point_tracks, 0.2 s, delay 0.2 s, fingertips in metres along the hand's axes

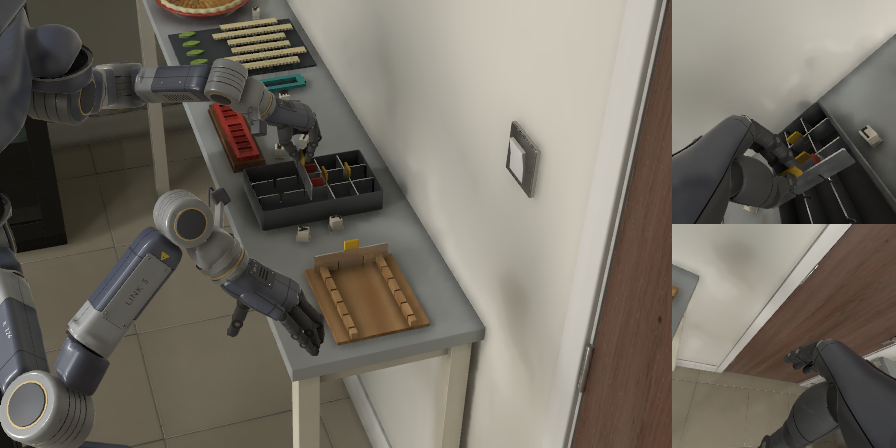R -87 154 1589, -2 79 62, 99 8 -7, 96, tips 15 -12 123, 21 106 124, 4 106 125, -13 107 122, -28 104 102. L -66 -135 2168, 9 69 72, -95 29 -15, 0, tips 15 -40 124, 24 -54 125, 7 -54 125, -9 -41 59, -20 -37 57. Base. Camera 1350, 1 -79 -62
0: (271.7, 267.3, 1.514)
1: (232.9, 328.4, 1.593)
2: (313.9, 335.1, 1.584)
3 thumb: (0.015, -0.012, 0.123)
4 index: (0.021, 0.106, 0.124)
5 middle: (0.004, 0.106, 0.125)
6 ring: (-0.013, 0.107, 0.122)
7 little: (-0.028, 0.104, 0.102)
10: (293.4, 106.0, 2.081)
11: (295.8, 154.6, 2.167)
12: (305.6, 151.7, 2.170)
13 thumb: (0.015, -0.040, 0.124)
14 index: (0.024, -0.054, 0.125)
15 middle: (0.007, -0.054, 0.125)
16 ring: (-0.009, -0.041, 0.059)
17 little: (-0.020, -0.037, 0.057)
base: (0.000, 0.000, 0.000)

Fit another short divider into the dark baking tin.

0: (271.5, 267.3, 1.514)
1: (232.7, 328.4, 1.593)
2: (313.8, 335.0, 1.584)
10: (293.6, 113.8, 2.089)
11: (296.1, 161.9, 2.174)
12: (305.8, 158.9, 2.177)
13 thumb: (0.017, -0.061, 0.115)
14 index: (0.021, -0.043, 0.121)
15 middle: (0.006, -0.045, 0.121)
16 ring: (-0.009, -0.041, 0.058)
17 little: (-0.019, -0.037, 0.057)
